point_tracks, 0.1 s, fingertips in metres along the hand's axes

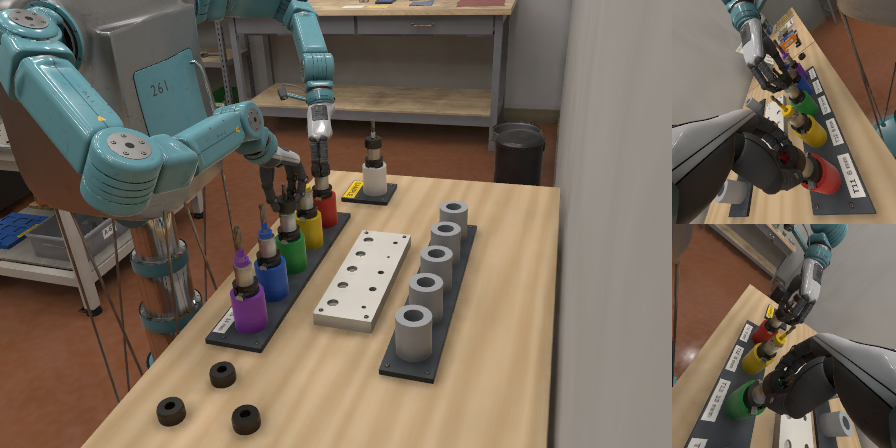R -101 -46 1238, 6 88 47, 62 -40 67, 33, tips 16 23 124, 24 70 125, 6 71 126. L -35 -129 1409, 7 88 47, -9 -47 88, 33, tips 16 -23 124, 24 -71 125, 7 -71 125. Base. Camera 702, -6 -88 -47
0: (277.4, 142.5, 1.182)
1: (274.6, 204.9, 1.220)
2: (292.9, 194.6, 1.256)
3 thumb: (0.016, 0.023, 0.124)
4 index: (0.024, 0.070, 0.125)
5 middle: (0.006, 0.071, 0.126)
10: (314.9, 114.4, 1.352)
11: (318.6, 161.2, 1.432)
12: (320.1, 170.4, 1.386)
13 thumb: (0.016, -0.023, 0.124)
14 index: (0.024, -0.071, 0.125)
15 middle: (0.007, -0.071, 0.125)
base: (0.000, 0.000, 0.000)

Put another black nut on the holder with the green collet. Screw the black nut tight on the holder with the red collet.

0: (278.0, 146.8, 1.185)
1: (277.9, 207.3, 1.229)
2: (291.0, 199.8, 1.255)
3 thumb: (0.018, 0.052, 0.114)
4 index: (0.022, 0.057, 0.122)
5 middle: (0.006, 0.055, 0.120)
10: (315.1, 115.0, 1.352)
11: (321.5, 162.8, 1.426)
12: (317.1, 169.7, 1.393)
13 thumb: (0.018, -0.053, 0.114)
14 index: (0.023, -0.056, 0.121)
15 middle: (0.006, -0.056, 0.120)
